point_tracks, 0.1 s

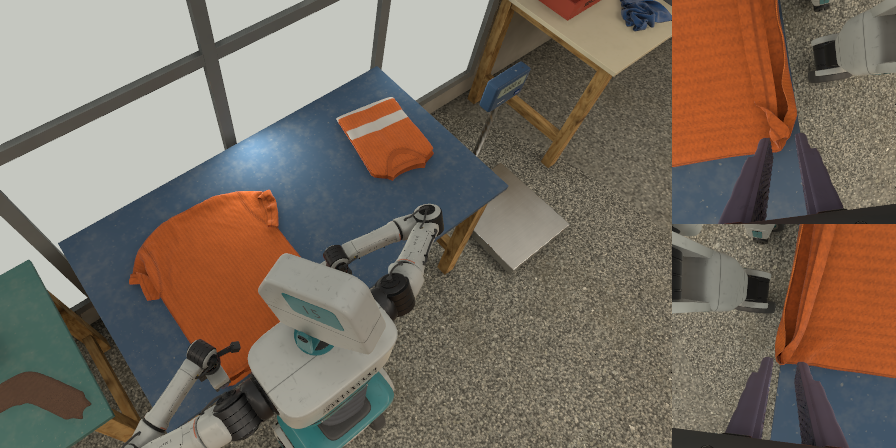R 14 250 1728, 5 59 81, -60 -63 50, 25. L -351 478 1590, 1 53 85, 60 68 -43, 25. Base. Camera 1684, 3 -49 -87
0: (337.3, 280.2, 1.631)
1: (343.2, 302.9, 1.717)
2: (335.2, 293.5, 1.740)
10: (211.9, 367.8, 1.488)
11: (224.0, 385.1, 1.580)
12: (216.5, 373.2, 1.600)
base: (0.000, 0.000, 0.000)

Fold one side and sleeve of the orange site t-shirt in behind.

0: (336.6, 278.3, 1.625)
1: (342.5, 301.2, 1.710)
2: (334.5, 291.8, 1.733)
10: (210.8, 366.4, 1.481)
11: (223.1, 384.0, 1.573)
12: (215.5, 372.0, 1.592)
